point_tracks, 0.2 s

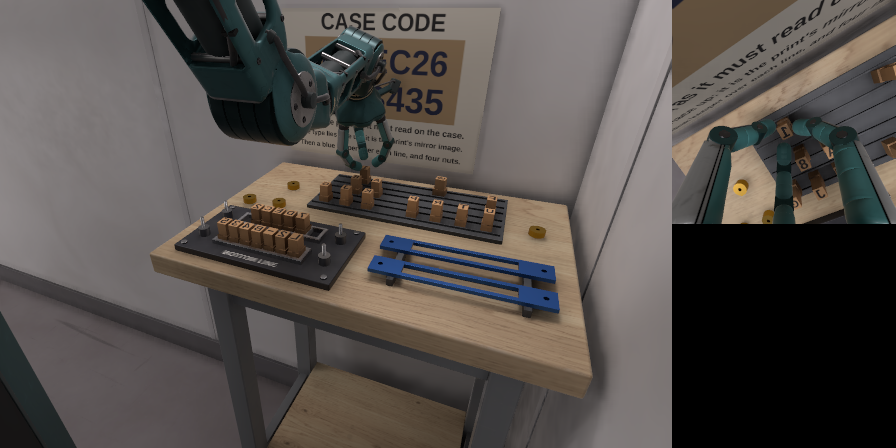R 60 -132 817, 16 74 66, 14 64 -75, 25, tips 0 -20 153, 18 10 152, -18 11 152. Base. Camera 354, -1 -87 -50
0: (357.4, 102.8, 0.738)
1: (362.4, 152.4, 0.834)
2: (366.7, 163.9, 0.800)
3: (0.000, -0.020, 0.153)
4: (0.018, 0.010, 0.152)
5: (-0.018, 0.011, 0.152)
base: (0.000, 0.000, 0.000)

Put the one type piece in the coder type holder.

0: (357.3, 109.4, 0.744)
1: (362.3, 157.8, 0.840)
2: (366.5, 169.6, 0.806)
3: (0.000, -0.021, 0.152)
4: (0.019, 0.010, 0.152)
